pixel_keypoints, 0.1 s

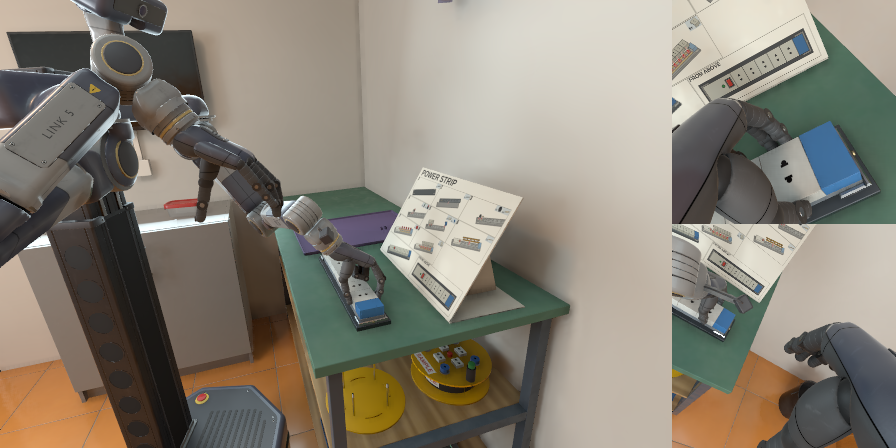R -156 -21 525, 7 94 33, 98 -12 15, 96, tips 15 -12 123, 21 106 124, 4 106 125, -13 107 122, -28 104 102. L 65 169 767, 13 98 12, -96 15 -23, 50, tips 15 -13 124, 24 -78 125, 6 -78 125, -10 -43 56, -22 -41 51. Base. Camera 454, -6 -94 -33

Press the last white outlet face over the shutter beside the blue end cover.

R390364499366485499440473499t500500500 L520529498516607501537601497t503457487i498522495m499521493r500501500l501501500 B500500500
